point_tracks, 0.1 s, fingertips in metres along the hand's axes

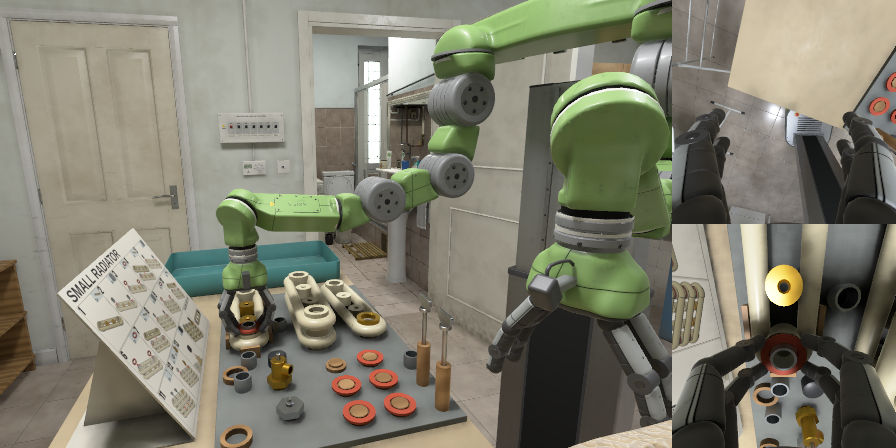R -191 221 857, 2 98 21, 96 -8 27, 37, tips 19 -27 146, 18 26 146, -18 27 147, -18 -27 146. L 236 164 391, 2 98 21, -57 -16 81, 126, tips 18 74 147, 18 -74 147, -18 -74 147, -18 74 147. Base. Camera 458, -2 -98 -21
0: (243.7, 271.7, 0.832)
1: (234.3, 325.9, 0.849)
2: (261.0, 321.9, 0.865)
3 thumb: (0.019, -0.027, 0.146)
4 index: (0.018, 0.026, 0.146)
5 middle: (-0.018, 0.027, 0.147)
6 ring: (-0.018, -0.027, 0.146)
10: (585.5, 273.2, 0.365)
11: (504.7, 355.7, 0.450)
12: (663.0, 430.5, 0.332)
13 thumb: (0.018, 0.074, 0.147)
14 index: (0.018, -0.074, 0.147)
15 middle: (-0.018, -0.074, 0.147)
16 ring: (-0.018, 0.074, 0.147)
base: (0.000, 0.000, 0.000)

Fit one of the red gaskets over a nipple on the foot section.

0: (243.9, 272.9, 0.832)
1: (237.7, 326.5, 0.851)
2: (257.5, 323.5, 0.863)
3 thumb: (0.018, -0.023, 0.145)
4 index: (0.019, 0.023, 0.145)
5 middle: (-0.017, 0.021, 0.145)
6 ring: (-0.017, -0.021, 0.145)
10: (585.6, 273.1, 0.366)
11: (504.7, 355.7, 0.450)
12: (663.0, 430.5, 0.332)
